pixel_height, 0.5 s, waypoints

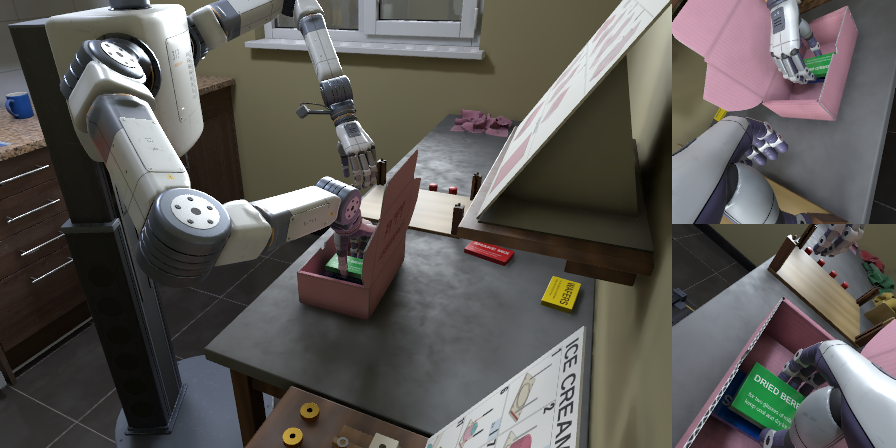R 18 559 870, -1 100 0, 41 1 91, 50, tips 15 13 125, 21 78 125, 4 78 125, -12 78 121, -28 74 110. L 33 472 1128, 7 100 3, -38 0 93, 70, tips 15 -4 124, 21 -89 125, 4 -89 125, -13 -90 122, -27 -88 109. Base. Camera 602, -1 47 88, 100 2 0

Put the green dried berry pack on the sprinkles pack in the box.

R350268028500500499499t500499500i500501500m500501500r500501500l500501500 L353178130t500500500i500500500m500500500r500500500l499496499
